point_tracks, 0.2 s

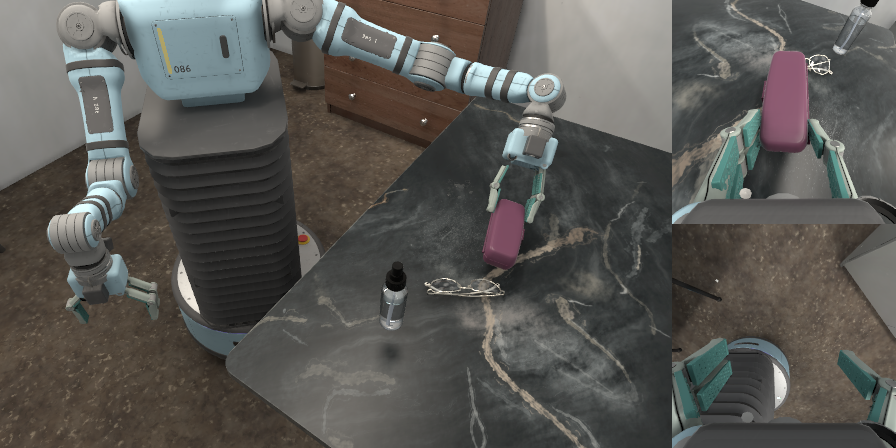R -417 177 944, 1 71 71, -99 12 -11, 120. L 333 -28 928, -30 95 0, -95 -30 12, 56. Camera 1449, -1 -71 -71
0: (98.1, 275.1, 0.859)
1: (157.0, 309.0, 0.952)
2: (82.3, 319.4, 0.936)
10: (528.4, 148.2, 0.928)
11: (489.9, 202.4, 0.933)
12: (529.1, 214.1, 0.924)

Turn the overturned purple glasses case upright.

0: (98.0, 275.1, 0.859)
1: (157.0, 309.0, 0.952)
2: (82.3, 319.4, 0.936)
10: (532.4, 138.3, 0.909)
11: (497.1, 192.7, 0.896)
12: (527.1, 205.1, 0.915)
